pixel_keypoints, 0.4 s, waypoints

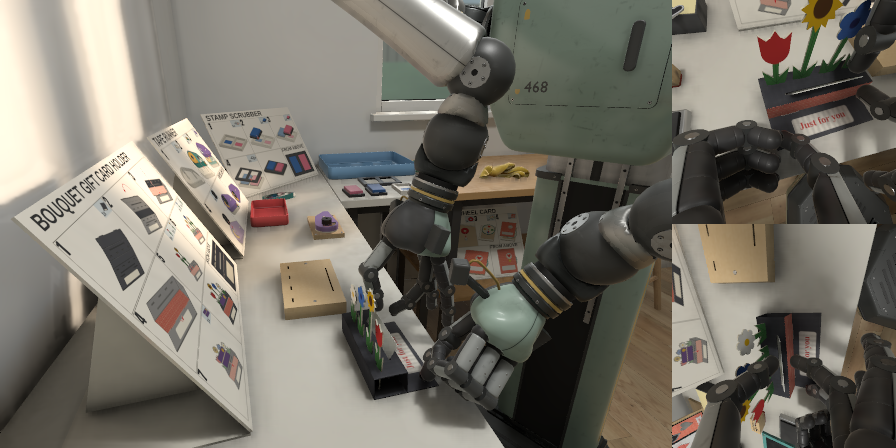R 71 109 526, -33 92 24, 91 23 35, 11, tips 0 -15 144, 23 89 139, 0 14 146, -23 88 140. L 120 182 473, -67 67 32, 11 -35 93, 0, tips 0 0 145, 23 -11 108, 0 -12 108, -23 -11 108. Base. Camera 355, -1 -94 -35

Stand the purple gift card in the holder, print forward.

R569498566532608569554611568t500499501i500513490m500500501r500513490 L667602509591689501594704501t500501500i500500500m500500500r500500500 B500500500
